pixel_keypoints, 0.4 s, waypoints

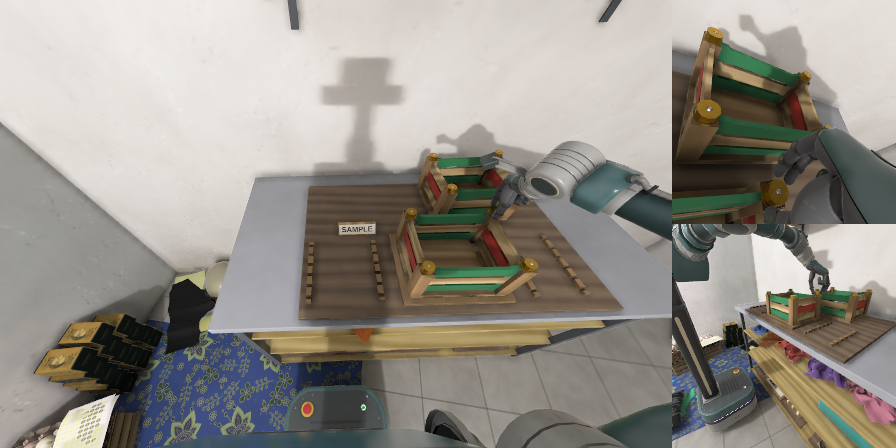R 418 -41 580, 3 63 77, 51 -68 53, 30, tips 15 24 124, 24 69 125, 6 69 125, -10 41 64, -21 40 59. Base. Camera 1393, -1 -64 -77

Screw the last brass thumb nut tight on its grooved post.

R689418498664483501654465500t500501500i500500500m500499500r500499501l500500500 B500500500
